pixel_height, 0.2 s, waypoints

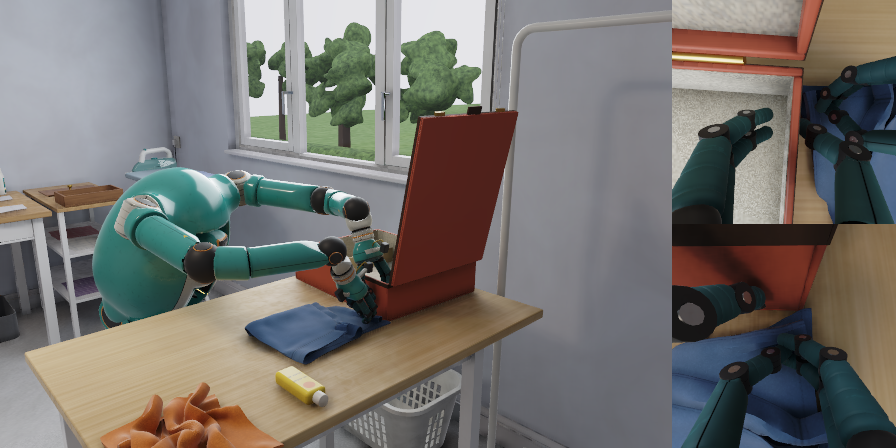R 72 598 1361, 37 87 33, 66 0 -75, 0, tips 0 0 143, 12 1 145, -12 2 145. L 107 557 1421, 24 93 -28, -78 2 -62, 24, tips 0 21 145, 12 -20 147, -12 -20 147. Base. Camera 624, 0 25 97, 100 1 0

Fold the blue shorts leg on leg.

R365318019t500521485i500481489m500482490 L377292067500500500499t500500500i500501499m500501499 B500500500
